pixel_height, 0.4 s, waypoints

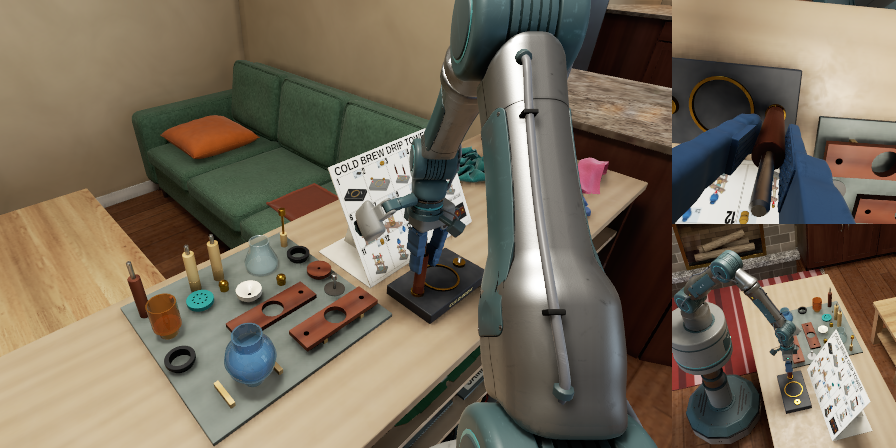R 174 596 723, -1 100 0, -87 -1 -50, 23. Base. Camera 713, 0 56 83, 100 0 0

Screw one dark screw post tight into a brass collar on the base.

R416263117499548500489 B500500500
